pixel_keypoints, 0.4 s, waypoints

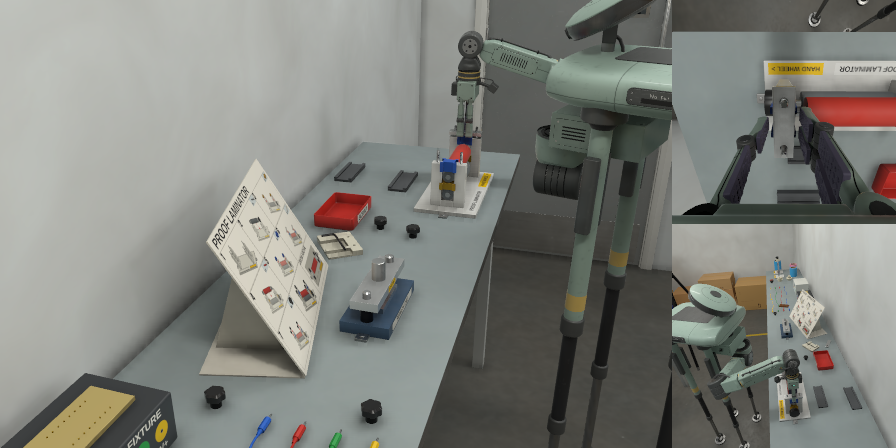R 387 -284 2022, 2 91 41, -34 39 -85, 38. Base. Camera 735, -3 -91 -41

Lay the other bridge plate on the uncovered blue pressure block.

R630291497630346499626355495 B500500500
